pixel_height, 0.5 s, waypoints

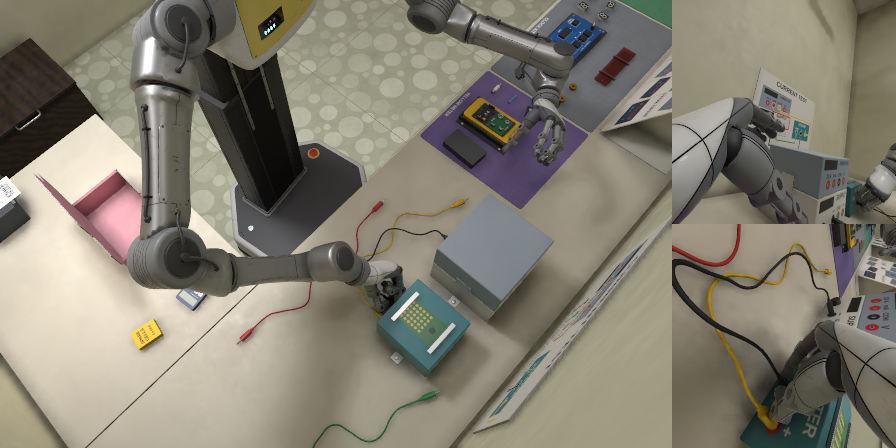R 41 1204 350, 28 79 -55, 68 24 69, 0, tips 18 38 121, 20 61 122, 7 49 67, -11 47 60. L 353 1067 665, -64 30 -71, -38 67 63, 104, tips 9 10 133, 25 -112 135, 6 -113 135, -11 -113 131. Camera 1234, -6 91 42, 100 7 0

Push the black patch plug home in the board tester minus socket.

R389301030500500500499t503525489i503480488m500500500r500501500 L521149167500500500500t500500500m500500500
